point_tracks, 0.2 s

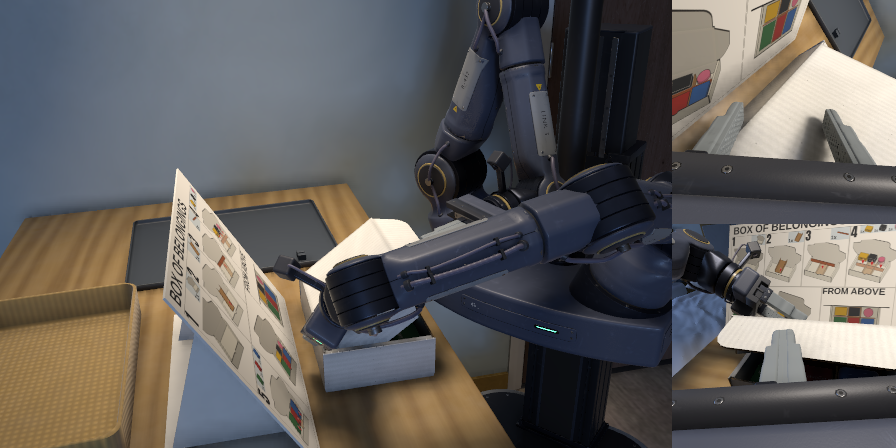R 142 27 983, -87 32 -38, -48 -33 81, 0. L -13 128 949, -19 23 96, 52 -80 29, 76. Base. Camera 586, -4 -92 -40
0: (491.2, 215.5, 1.029)
1: (433.2, 243.2, 0.975)
2: (425.3, 238.5, 0.991)
10: (342.3, 301.9, 0.835)
11: (343.1, 283.6, 0.963)
12: (308.0, 339.3, 0.935)
base: (0.000, 0.000, 0.000)

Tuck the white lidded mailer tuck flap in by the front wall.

0: (488.1, 224.6, 1.034)
1: (430.4, 252.8, 0.980)
2: (422.4, 247.8, 0.997)
10: (344.1, 302.1, 0.835)
11: (344.4, 284.4, 0.964)
12: (308.9, 339.6, 0.935)
